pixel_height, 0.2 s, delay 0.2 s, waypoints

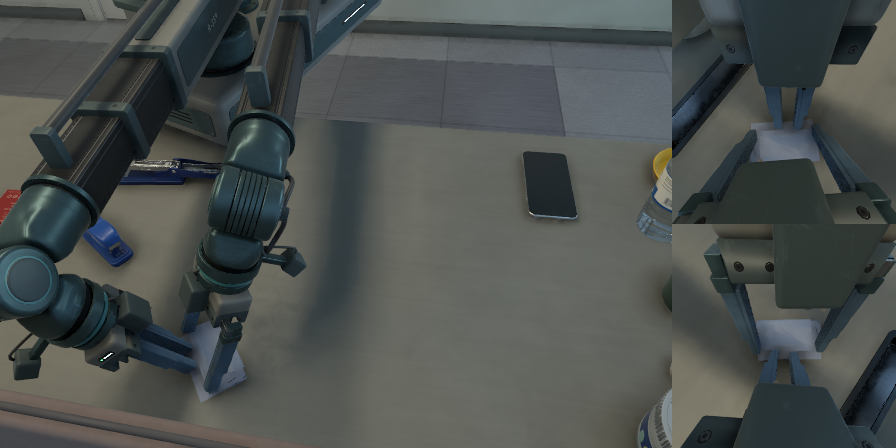R -224 573 300, 39 91 16, 38 0 -92, 16. L -202 570 304, -39 90 -20, -49 -2 87, 80. Camera 592, -4 74 67, 100 5 0

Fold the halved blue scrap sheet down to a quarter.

R187357014497489507500 L199354014505500491500
